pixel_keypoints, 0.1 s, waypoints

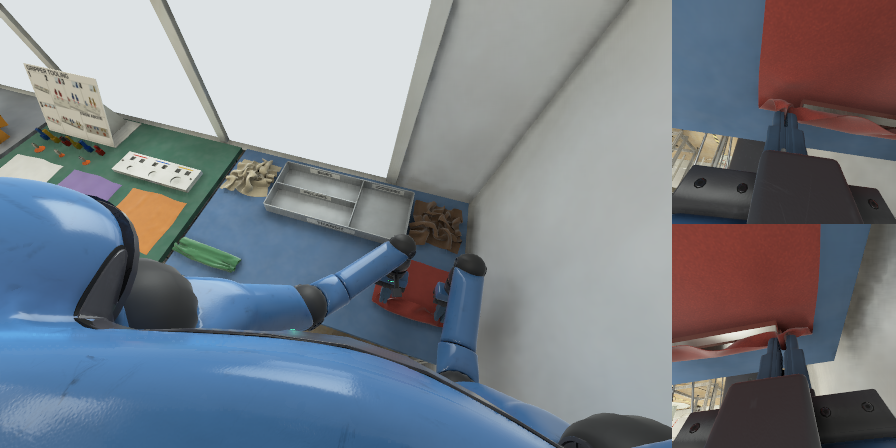R 333 296 816, -13 81 58, 95 26 -16, 8. L 159 244 845, -12 80 58, 95 26 -16, 2. Base. Camera 896, 0 -51 -86

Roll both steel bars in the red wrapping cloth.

R616597515599632511604634513 L556568515549606513545604511 B500499500
